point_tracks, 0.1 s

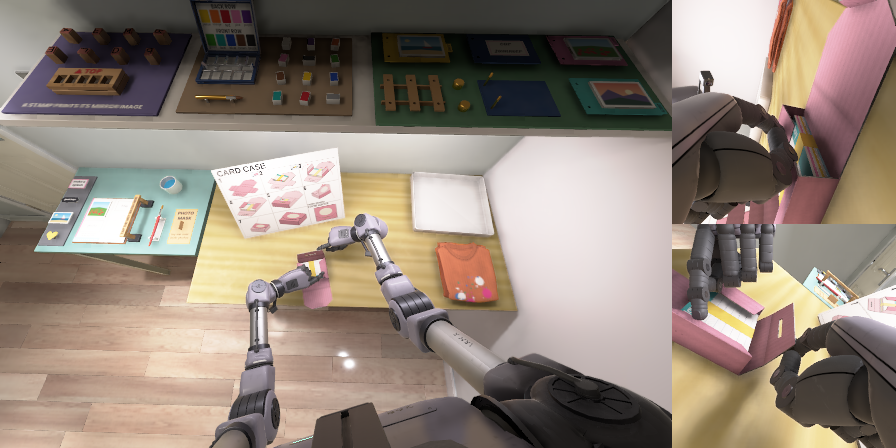R -10 97 933, -24 37 90, -97 -6 -24, 0, tips 33 78 94, 27 111 121, 5 40 64, -11 38 58, -27 36 55. L -116 191 902, 21 -32 92, -96 10 25, 0, tips 33 -78 95, 26 -110 121, 5 -40 64, -11 -38 58, -27 -36 55. Base. Camera 928, 0 -37 -93
0: (340.1, 237.2, 0.825)
1: (334.9, 246.3, 0.935)
2: (330.2, 246.1, 0.930)
3: (0.033, 0.078, 0.094)
4: (0.027, 0.111, 0.121)
5: (0.005, 0.040, 0.064)
6: (-0.011, 0.038, 0.058)
7: (-0.027, 0.036, 0.055)
10: (295.1, 287.9, 0.791)
11: (304.0, 270.6, 0.905)
12: (308.6, 270.4, 0.900)
13: (0.033, -0.078, 0.095)
14: (0.026, -0.110, 0.121)
15: (0.005, -0.040, 0.064)
16: (-0.011, -0.038, 0.058)
17: (-0.027, -0.036, 0.055)
base: (0.000, 0.000, 0.000)

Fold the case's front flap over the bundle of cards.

0: (340.3, 239.2, 0.814)
1: (335.1, 248.7, 0.923)
2: (330.4, 249.2, 0.918)
4: (0.026, 0.110, 0.121)
7: (-0.026, 0.036, 0.055)
10: (296.1, 288.5, 0.796)
11: (304.0, 271.4, 0.910)
12: (308.7, 271.2, 0.906)
13: (0.033, -0.078, 0.094)
14: (0.025, -0.098, 0.125)
